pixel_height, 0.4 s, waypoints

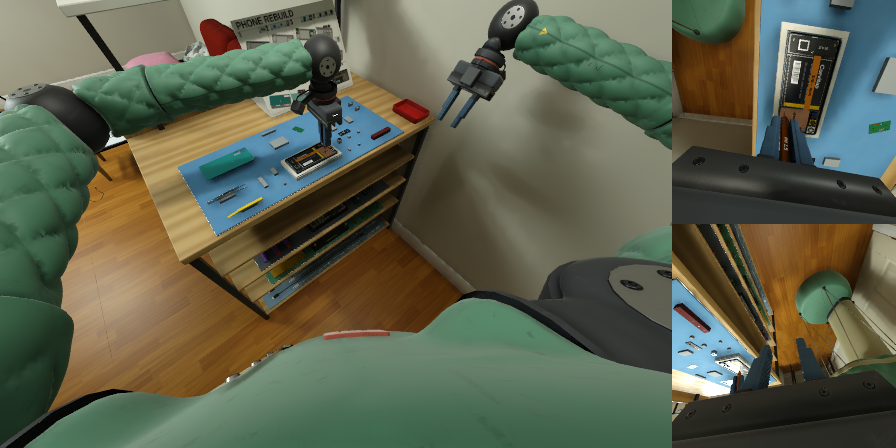R 305 351 573, -40 86 -31, 62 0 -79, 34. L -33 422 581, 0 100 0, -53 0 84, 12. Base. Camera 508, 0 83 55, 100 0 0

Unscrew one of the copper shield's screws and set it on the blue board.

R447118157 L324140084500501499488 B500500500
